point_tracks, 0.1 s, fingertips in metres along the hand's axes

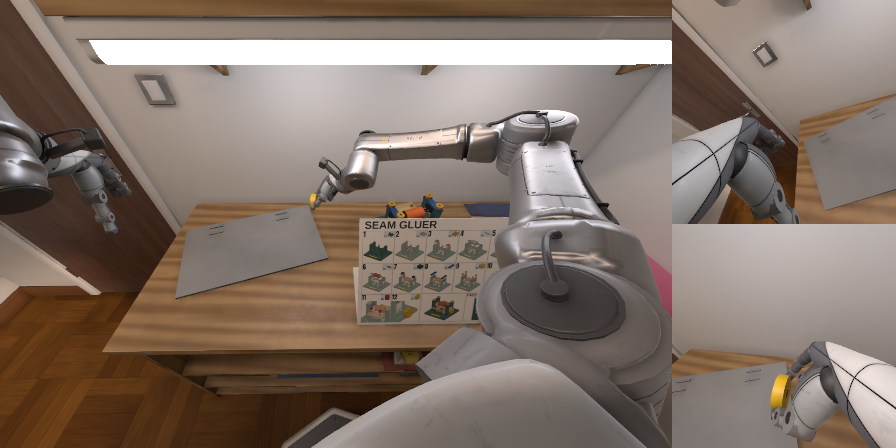R -69 -67 750, -61 64 47, 5 -56 83, 21, tips 16 31 132, 16 89 134, 7 49 68, -11 46 61. L -422 -32 448, 0 71 70, 50 60 -62, 104, tips 9 10 133, 25 -112 135, 6 -113 135, -11 -113 131. Base. Head -30 44. Camera 653, 0 -71 -70
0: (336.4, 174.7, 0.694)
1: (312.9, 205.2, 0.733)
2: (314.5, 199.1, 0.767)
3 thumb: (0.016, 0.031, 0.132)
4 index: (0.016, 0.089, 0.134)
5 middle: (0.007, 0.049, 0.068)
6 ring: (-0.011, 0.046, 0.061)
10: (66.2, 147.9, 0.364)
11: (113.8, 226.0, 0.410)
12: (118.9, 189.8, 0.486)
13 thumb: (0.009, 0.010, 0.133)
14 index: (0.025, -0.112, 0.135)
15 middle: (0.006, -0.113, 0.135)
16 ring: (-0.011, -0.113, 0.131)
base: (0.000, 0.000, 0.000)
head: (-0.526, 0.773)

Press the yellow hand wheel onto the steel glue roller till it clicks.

0: (343.1, 176.4, 0.690)
1: (314.6, 202.6, 0.726)
2: (315.8, 199.2, 0.748)
3 thumb: (0.017, 0.072, 0.112)
4 index: (0.027, 0.022, 0.102)
10: (66.1, 147.9, 0.364)
11: (113.7, 226.0, 0.410)
12: (118.8, 189.8, 0.486)
